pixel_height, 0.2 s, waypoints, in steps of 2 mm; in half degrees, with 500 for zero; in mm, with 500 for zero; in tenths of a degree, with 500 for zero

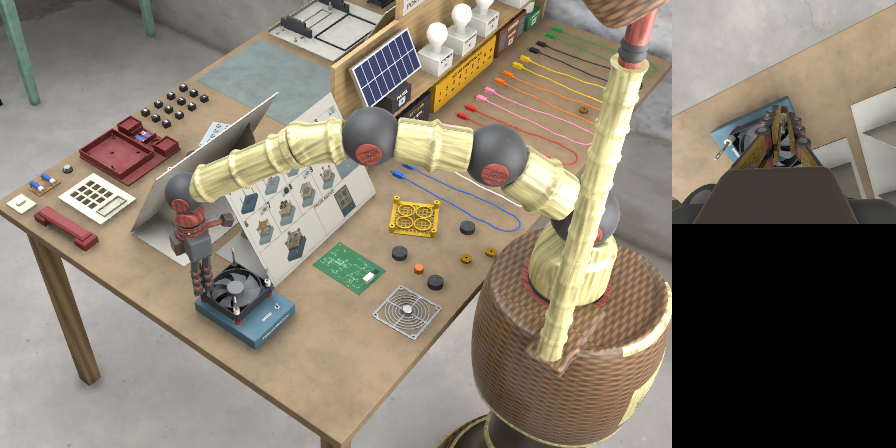R -306 1428 1257, 0 100 0, -50 0 87, 9. Base. Camera 2323, 0 70 71, 100 0 0

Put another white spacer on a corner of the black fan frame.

R200282447500500500512
